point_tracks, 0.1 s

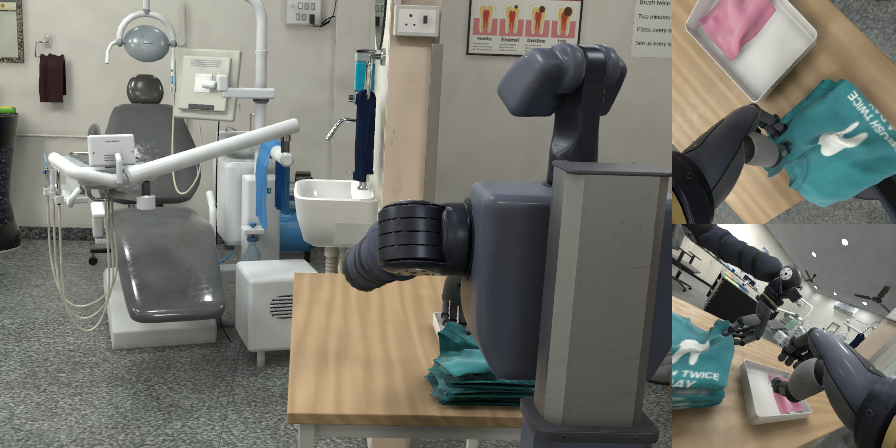R 463 152 1867, -59 70 41, -70 -69 17, 28, tips 15 25 124, 21 68 125, 4 68 125, -12 68 122, -27 71 109. L 279 225 1831, -9 86 -49, -6 -50 -86, 2, tips 17 -46 122, 22 -64 126, 4 -63 125, -12 -55 121, -27 -59 110. Base. Camera 705, 3 -98 -21
0: (589.8, 255.4, 1.818)
1: (558.6, 301.4, 1.863)
2: (542.0, 285.7, 1.871)
3: (0.015, 0.025, 0.124)
4: (0.021, 0.068, 0.125)
5: (0.004, 0.068, 0.125)
6: (-0.012, 0.068, 0.122)
7: (-0.027, 0.071, 0.109)
10: (468.0, 278.8, 1.890)
11: (467.5, 327.7, 1.821)
12: (466.7, 331.8, 1.841)
13: (0.017, -0.046, 0.122)
14: (0.022, -0.064, 0.126)
15: (0.004, -0.063, 0.125)
16: (-0.012, -0.055, 0.121)
17: (-0.027, -0.059, 0.110)
base: (0.000, 0.000, 0.000)

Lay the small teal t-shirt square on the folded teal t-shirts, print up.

0: (589.9, 255.6, 1.818)
1: (558.7, 301.6, 1.863)
2: (542.1, 285.9, 1.871)
5: (0.004, 0.069, 0.125)
6: (-0.012, 0.069, 0.122)
10: (467.0, 282.7, 1.901)
11: (467.4, 329.2, 1.825)
12: (466.7, 333.7, 1.841)
13: (0.019, -0.073, 0.107)
14: (0.020, -0.043, 0.118)
15: (0.005, -0.054, 0.121)
16: (-0.012, -0.054, 0.120)
